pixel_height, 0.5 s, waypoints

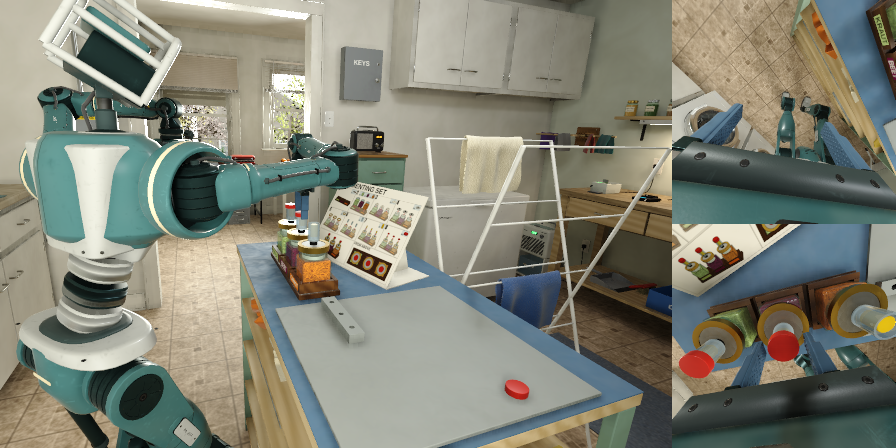R -97 270 1145, 0 100 0, 36 0 -93, 53. L -492 183 1179, 0 100 0, 87 0 -49, 110. Base. Camera 469, 1 25 97, 100 -3 0

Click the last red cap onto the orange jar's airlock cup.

R304202235500500501505 L173178288500500500500 B500500500
